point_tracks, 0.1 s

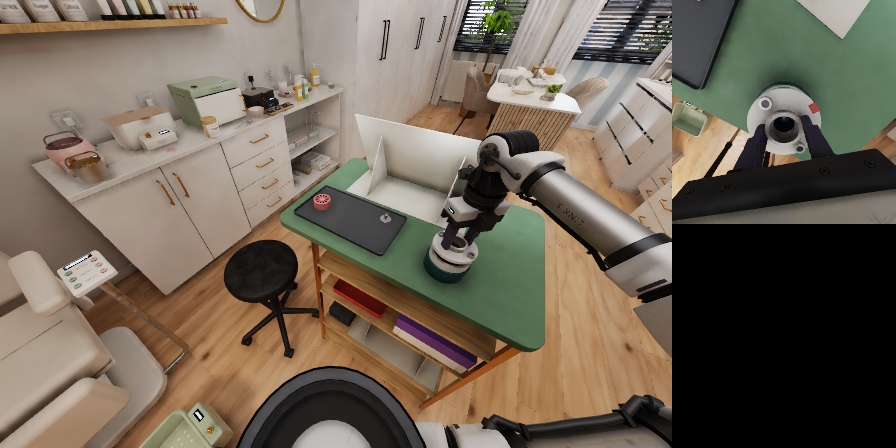R 285 43 532, 0 73 69, 98 -14 15, 47. Base. Camera 500, 0 -72 -69
0: (477.8, 200.9, 0.450)
1: (443.0, 243.5, 0.527)
2: (468.6, 239.1, 0.537)
base: (0.000, 0.000, 0.000)

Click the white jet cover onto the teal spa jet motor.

0: (476.9, 201.7, 0.451)
1: (444.1, 243.7, 0.530)
2: (466.0, 240.0, 0.538)
